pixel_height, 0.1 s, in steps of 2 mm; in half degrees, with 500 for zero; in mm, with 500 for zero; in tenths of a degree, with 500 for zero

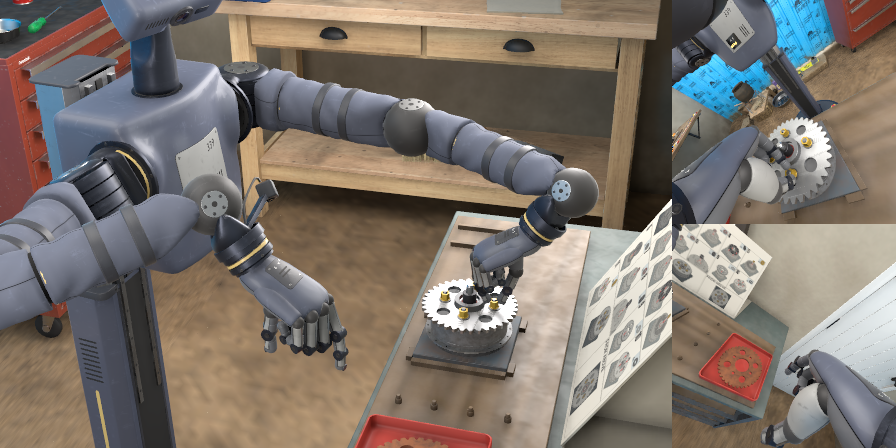R -65 724 1004, 0 100 0, 91 0 -42, 56, tips 15 -1 125, 15 95 126, 6 44 74, -10 40 65, -22 39 59. L 219 856 1319, -1 100 -1, 99 1 -14, 1, tips 16 -35 124, 16 -57 125, 7 -44 64, -10 -41 57, -22 -41 51. Base. Camera 1826, -2 48 88, 100 4 0

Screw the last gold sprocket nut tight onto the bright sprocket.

R304351551500500500501i500500500m500500499r500500500l501500500 L493295485501500499499t501489497i502507497m500499499r500500500l500500500 B500500500
